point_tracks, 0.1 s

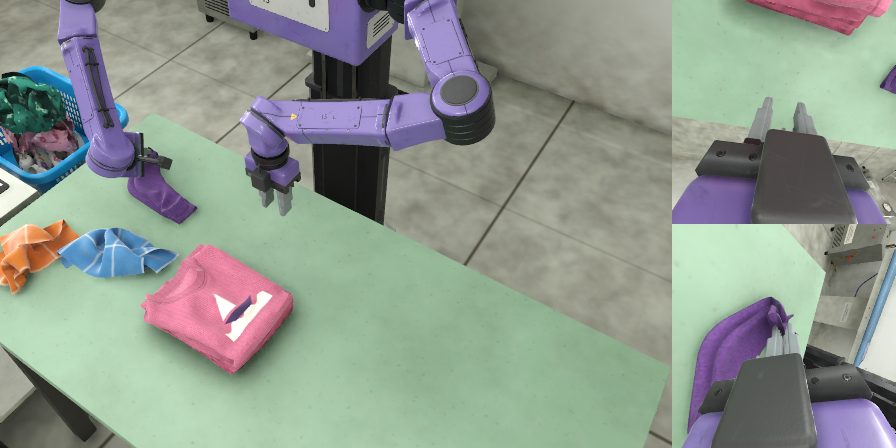R -442 -158 1431, 1 -10 99, 1 -99 -10, 5. L -118 -41 1235, 1 65 76, -84 -41 36, 32. Base. Camera 1835, 0 -65 -76
0: (124.7, 153.8, 1.312)
1: (143.1, 159.6, 1.432)
2: (142.9, 148.8, 1.430)
10: (270.4, 158.5, 1.144)
11: (265.1, 197.1, 1.245)
12: (286.3, 207.7, 1.226)
base: (0.000, 0.000, 0.000)

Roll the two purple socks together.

0: (125.5, 162.9, 1.317)
1: (143.7, 163.3, 1.437)
2: (143.2, 153.6, 1.433)
10: (270.4, 158.4, 1.144)
11: (265.1, 197.0, 1.245)
12: (286.3, 207.6, 1.226)
